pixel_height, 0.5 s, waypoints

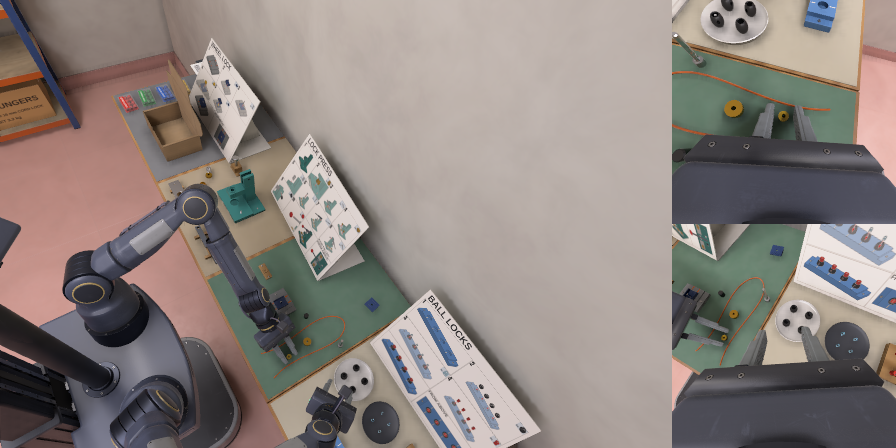R 147 1101 186, 29 74 60, 90 0 -44, 50. L 10 1234 305, 49 70 -51, -72 0 -69, 28. Base. Camera 1253, 11 84 54, 99 -12 0

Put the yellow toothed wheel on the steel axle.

R338389152 L288354018500500500472 B500500500
